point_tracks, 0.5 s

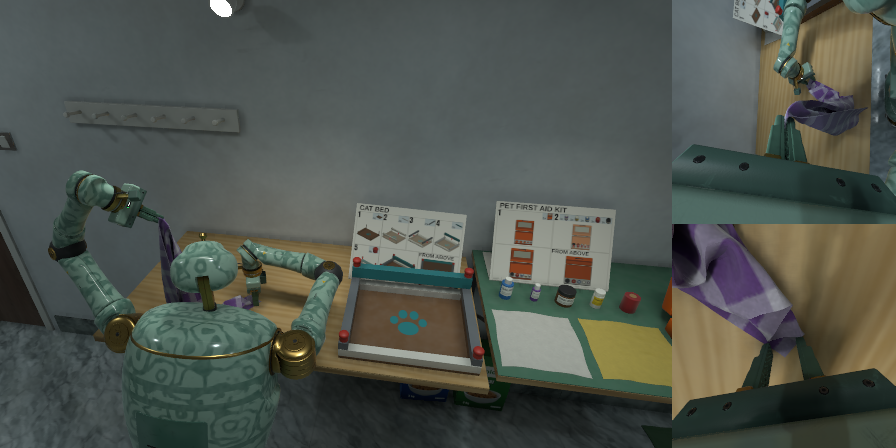R -295 276 1540, 0 86 51, -18 -50 85, 34. L -517 -16 1211, 52 35 78, -28 93 -24, 2. Base. Camera 1834, 0 -86 -51
0: (251.7, 271.8, 1.479)
1: (255.0, 302.8, 1.517)
2: (254.8, 293.3, 1.563)
10: (118.5, 201.2, 1.118)
11: (155.2, 221.0, 1.209)
12: (158.0, 214.0, 1.214)
base: (0.000, 0.000, 0.000)

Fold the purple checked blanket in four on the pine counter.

0: (251.6, 272.5, 1.481)
1: (254.9, 301.4, 1.529)
2: (254.8, 296.0, 1.555)
10: (118.6, 201.1, 1.118)
11: (155.4, 220.7, 1.209)
12: (158.0, 214.2, 1.214)
